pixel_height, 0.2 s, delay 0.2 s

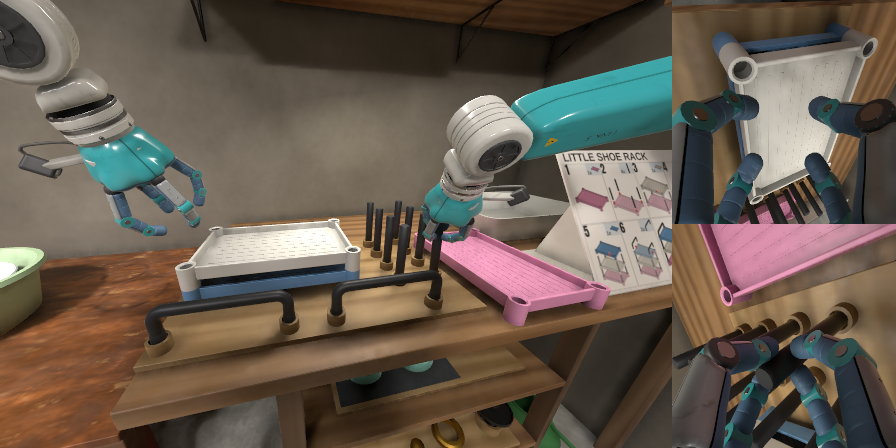R 204 161 413, 13 79 60, -79 45 -42, 17, tips 0 -14 123, 15 0 124, 0 16 123, -15 0 124. L -238 99 325, 9 87 49, -85 -18 49, 50, tips 0 32 123, 32 0 123, 0 -32 123, -32 0 123. Base. Head -21 20. Camera 279, 0 34 94, 100 0 0

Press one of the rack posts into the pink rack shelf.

R439222133498500500484t500510495i484500491m500485492r515500492 L178212180500500500501t500501500i500500499m500500500r499500500 B500500500 E500500
